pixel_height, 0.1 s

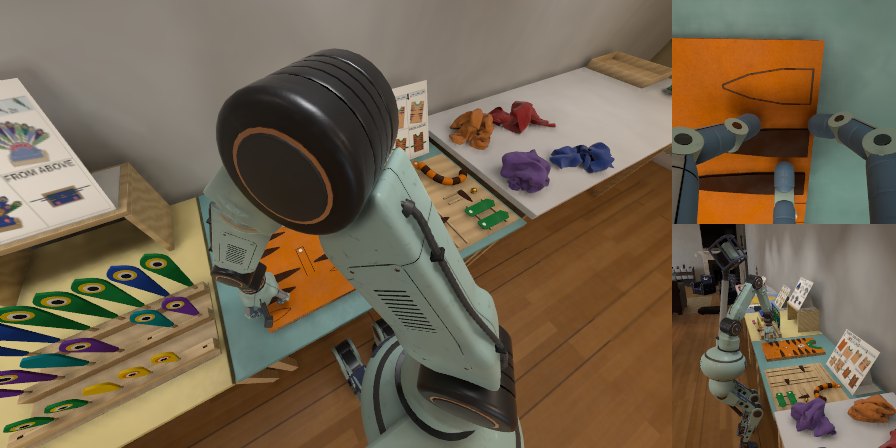R -192 651 183, -1 100 0, -100 -1 4, 46, tips 0 -30 147, 26 16 146, -27 16 147. Base. Head -28 55. Camera 692, 0 82 57, 100 0 0

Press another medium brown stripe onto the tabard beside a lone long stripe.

R267298050500500500499t500499500i500499500m501499500 B500500500
